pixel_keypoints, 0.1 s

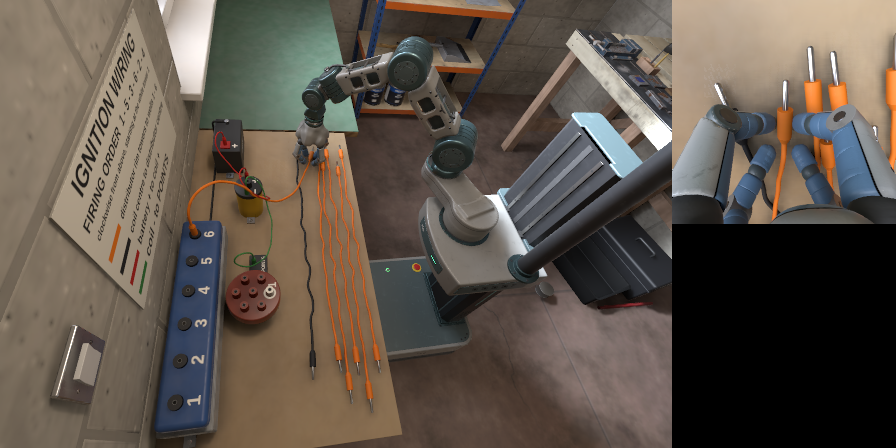R -92 -238 1200, -14 54 83, 60 71 -37, 32, tips 0 -26 157, 25 0 158, 0 26 157, -26 0 157. Base. Camera 1715, 14 -54 -83

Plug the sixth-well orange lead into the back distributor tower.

R476361501470394499477405502t500505500i495500500m500495500r505500500 B500500500
